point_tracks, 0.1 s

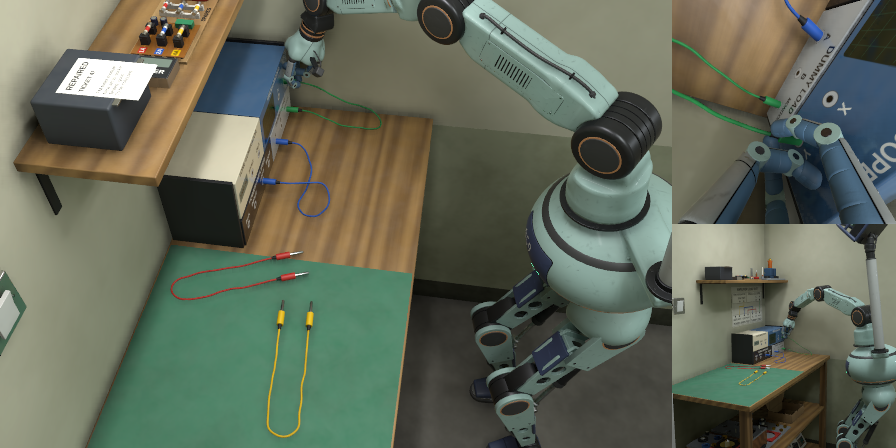R -105 -349 1754, -32 58 75, -93 -34 -14, 22, tips 0 28 103, 9 -12 137, -8 -12 137. Base. Camera 1211, -2 -66 -75
0: (306.2, 42.6, 1.664)
1: (300.1, 83.5, 1.757)
2: (283.8, 77.2, 1.751)
3: (0.000, 0.028, 0.103)
4: (0.009, -0.012, 0.137)
5: (-0.008, -0.012, 0.137)
base: (0.000, 0.000, 0.000)

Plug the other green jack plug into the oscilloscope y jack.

0: (304.8, 42.9, 1.664)
1: (295.4, 82.4, 1.756)
2: (285.0, 78.4, 1.752)
3: (0.000, 0.027, 0.099)
4: (-0.011, -0.003, 0.129)
5: (0.011, -0.004, 0.130)
